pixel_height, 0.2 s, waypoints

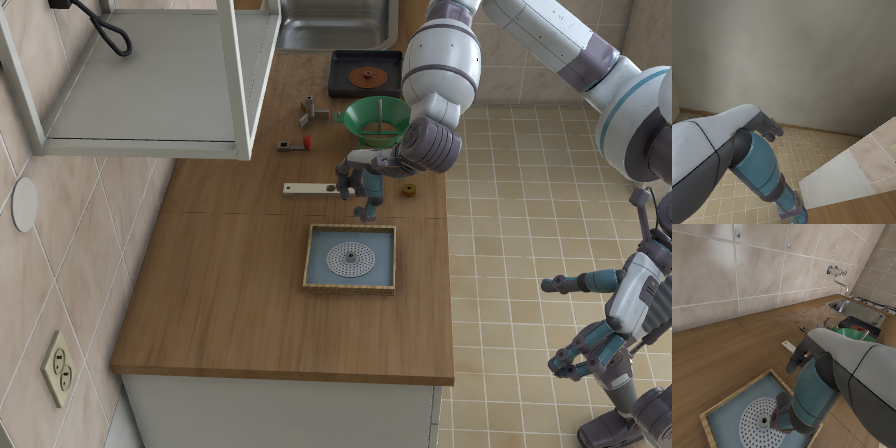R 1 1102 1228, -32 93 -15, -45 -1 89, 21, tips 24 29 133, 25 87 135, 9 55 93. L 313 997 833, -80 59 14, 5 -17 98, 119, tips 21 14 152, 30 -130 154, 6 -130 154. Base. Camera 1216, -2 68 73, 100 3 0

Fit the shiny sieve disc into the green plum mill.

R349241050499487501501t500499500i499501500m500500499 L556323219500500500500i500500500m500500500 B500500500
